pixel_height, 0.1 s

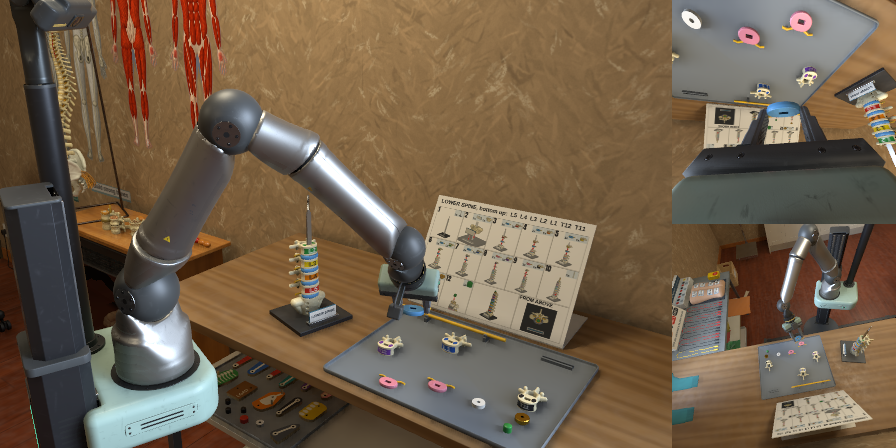R 153 570 1125, 17 79 58, -96 0 28, 45. Base. Camera 754, 0 33 94, 100 1 0

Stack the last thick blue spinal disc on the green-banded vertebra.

R398283214501483500493 B500500500
